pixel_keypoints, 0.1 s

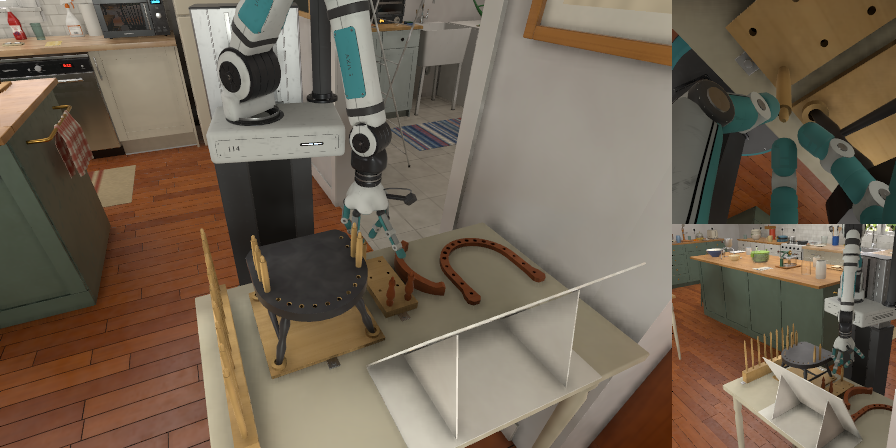R 71 27 899, 0 82 57, -93 21 -30, 20, tips 0 -19 146, 113 -37 129, 10 14 146, -10 14 146, -112 -36 130. Base. Camera 662, 0 -82 -58

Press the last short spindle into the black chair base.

R530463513534522511522527513t500501500i500500500m500499500r500500500l500500500
